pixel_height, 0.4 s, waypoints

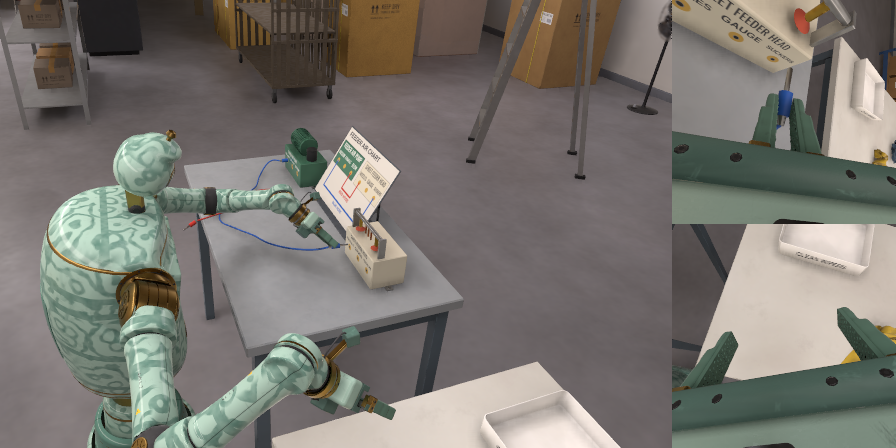R 90 778 674, 60 73 33, 69 -25 -68, 110. L 38 923 1398, 77 62 -16, 29 -56 -78, 14. Base. Camera 1072, 3 52 85, 100 -5 0

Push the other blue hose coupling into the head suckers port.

R362398294500500500500 L339256092500500499486 B500500500
